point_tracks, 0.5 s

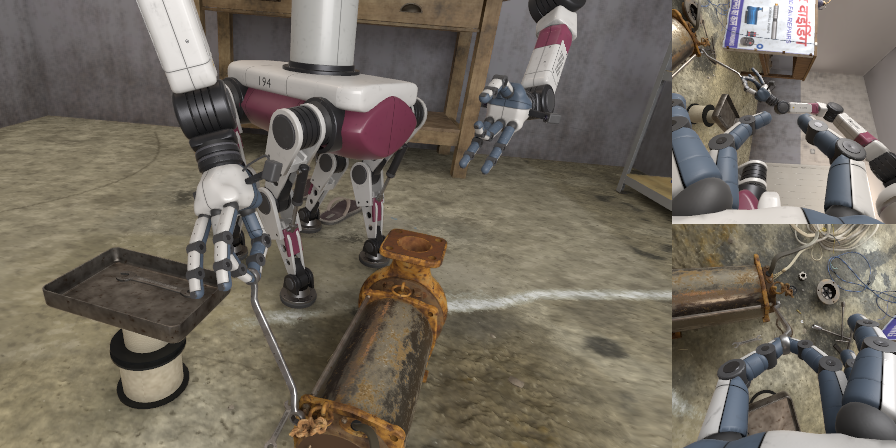R -116 65 582, 28 96 -6, -45 7 -89, 0, tips 0 -6 142, 23 77 145, 0 5 145, -23 77 145. L 263 -200 767, -69 26 -68, 7 -91 -42, 30, tips 0 25 145, 23 -102 129, 0 -22 147, -23 -103 129. Camera 660, 7 -91 -41
0: (226.0, 186.7, 0.590)
1: (253.8, 269.8, 0.591)
2: (244.5, 272.4, 0.573)
3: (0.000, -0.006, 0.142)
4: (0.023, 0.077, 0.145)
5: (0.000, 0.005, 0.145)
6: (-0.023, 0.077, 0.145)
10: (510.0, 106.1, 0.848)
11: (485.3, 96.7, 0.756)
12: (479.3, 125.1, 0.777)
13: (0.000, 0.025, 0.145)
14: (0.023, -0.102, 0.129)
15: (0.000, -0.022, 0.147)
16: (-0.023, -0.103, 0.129)

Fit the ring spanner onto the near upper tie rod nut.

0: (231.4, 186.4, 0.601)
1: (258.5, 268.2, 0.600)
2: (249.6, 270.3, 0.582)
3: (0.000, 0.016, 0.129)
4: (0.023, 0.078, 0.145)
5: (0.000, -0.037, 0.108)
6: (-0.023, 0.078, 0.145)
10: (510.0, 106.1, 0.848)
11: (485.3, 96.6, 0.756)
12: (479.3, 125.2, 0.777)
15: (0.000, -0.022, 0.146)
16: (-0.023, -0.102, 0.129)
